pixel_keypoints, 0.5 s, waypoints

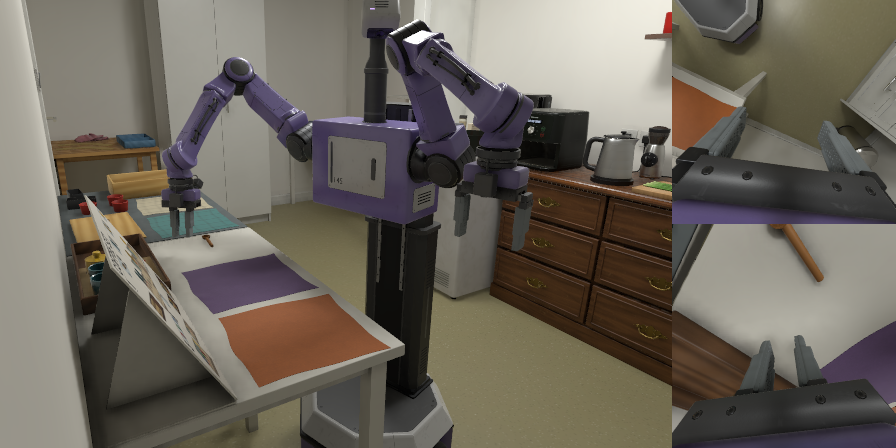R -434 24 1332, -2 98 18, 100 4 -6, 29. L 266 19 821, -1 95 31, 75 21 -63, 94. Base. Camera 503, 1 -95 -31

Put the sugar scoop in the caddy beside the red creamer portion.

R367447574364507569378503583 L658414500682526500621505500 B500500500
